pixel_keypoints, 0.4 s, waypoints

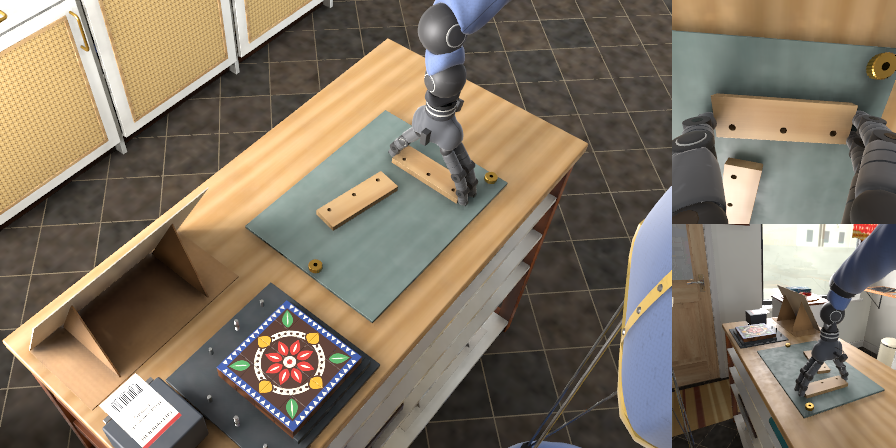R 204 -112 1560, 0 61 79, 75 52 -40, 152, tips 0 -98 173, 15 97 174, -15 96 175. Base. Camera 1189, 1 -61 -79

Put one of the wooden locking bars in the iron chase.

R599358496561389497627447496t500536510i500475508m500472509 B500500500
